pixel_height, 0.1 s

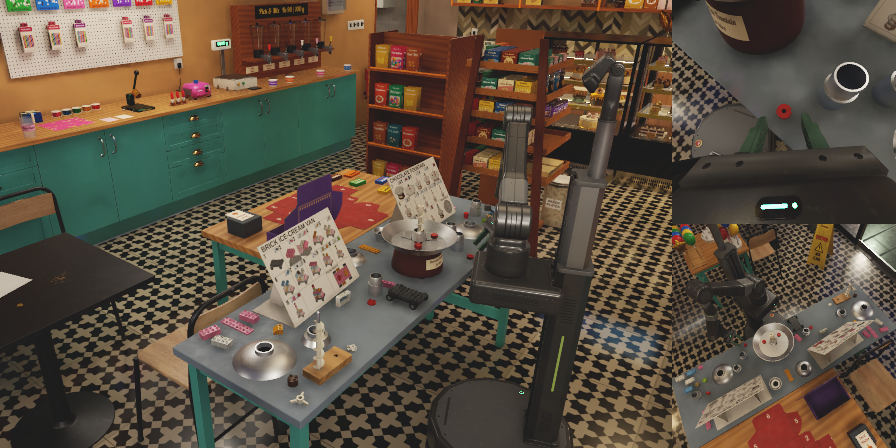R 597 1031 2094, -61 79 -8, -14 0 99, 48. Base. Camera 1093, 0 41 91, 100 0 0

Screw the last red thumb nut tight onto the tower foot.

R477245057 B500500500
